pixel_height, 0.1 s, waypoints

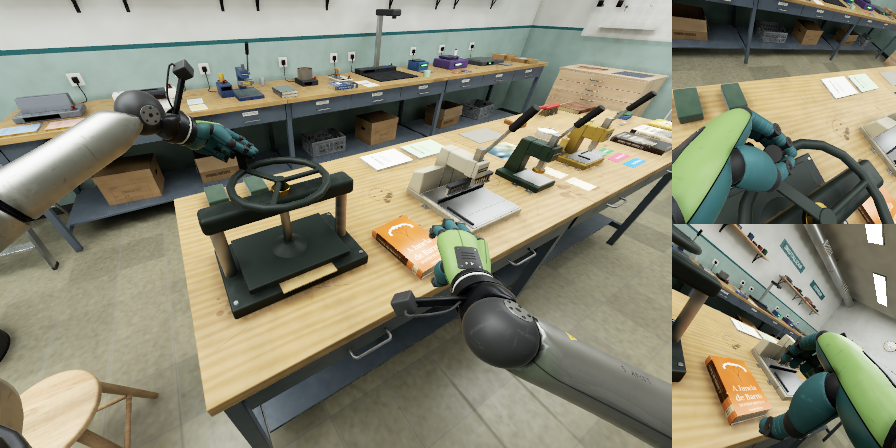R 191 374 360, 7 79 61, 10 -61 79, 73, tips 15 3 125, 21 90 126, 4 91 125, -12 91 122, -28 93 108. L -203 274 604, 79 60 8, 26 -21 -94, 0, tips 17 -46 122, 24 -57 126, 6 -56 126, -10 -40 66, -22 -39 59. Camera 583, 0 63 78, 100 0 0

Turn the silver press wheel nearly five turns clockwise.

R435256208500499500499t500500500i500500500m500500500r500499499l500500500 L262147308499498500501t502497500i499501499m500501500r500500502l501500499
